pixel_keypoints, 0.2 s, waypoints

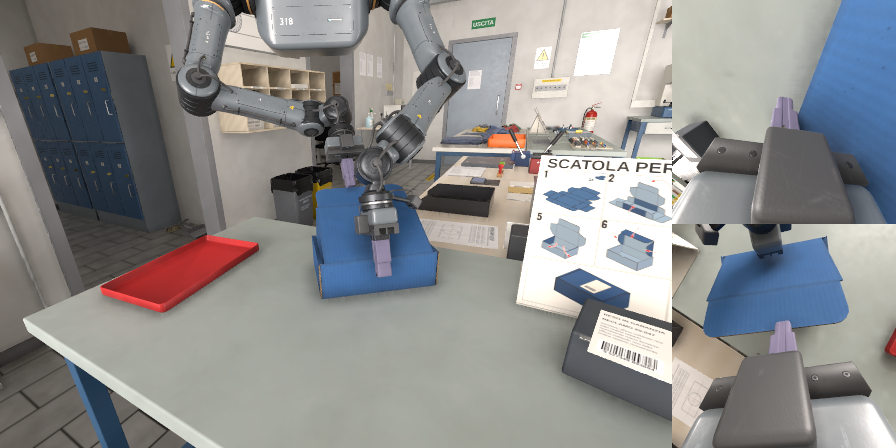R 36 -103 810, 15 95 -28, -98 10 -17, 0. L 95 93 642, 10 99 1, -17 1 99, 0. Base. Camera 377, -4 -94 -35

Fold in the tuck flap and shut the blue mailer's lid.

R506394512518452503510453503 L540479504545566505547568505 B500500500
